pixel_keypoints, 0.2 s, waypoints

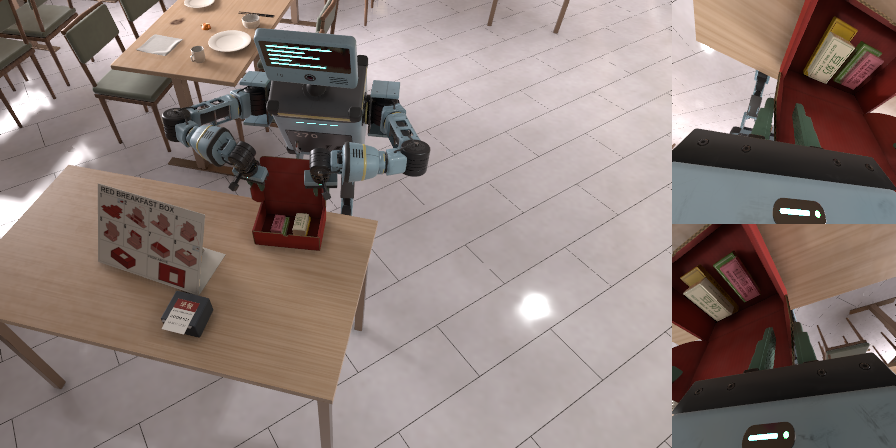R -285 -138 1734, 9 40 91, -94 -26 21, 26. L -52 -113 1714, -1 40 92, -100 1 -1, 27. Base. Camera 1410, 0 -66 -76

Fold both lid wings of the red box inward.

R410414497426442495412436498 L486425496477451495493448497 B500500500
